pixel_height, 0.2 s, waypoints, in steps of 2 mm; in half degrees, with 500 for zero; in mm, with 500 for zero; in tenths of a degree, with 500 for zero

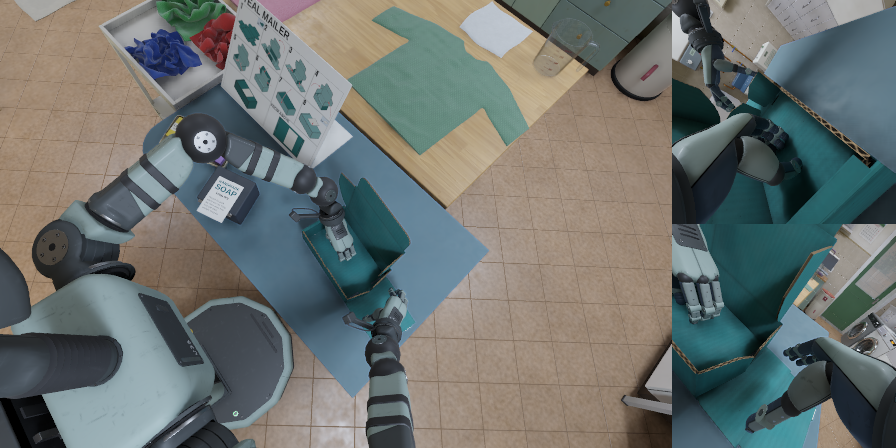R 164 900 104, -19 96 22, 72 -2 69, 81, tips 13 -13 102, 17 88 105, 4 91 104, -11 92 101. L 55 939 262, 1 100 0, -51 1 86, 29, tips 13 -26 103, 16 -70 105, 3 -65 105, -11 -70 102. Base. Camera 1814, 5 94 33, 100 -6 0

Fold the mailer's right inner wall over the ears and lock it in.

R379303457500500500500t500499500i500505498m500500500r500500500 L333247431503500503519t500517502i502502500m500495501r501500500 B500500500
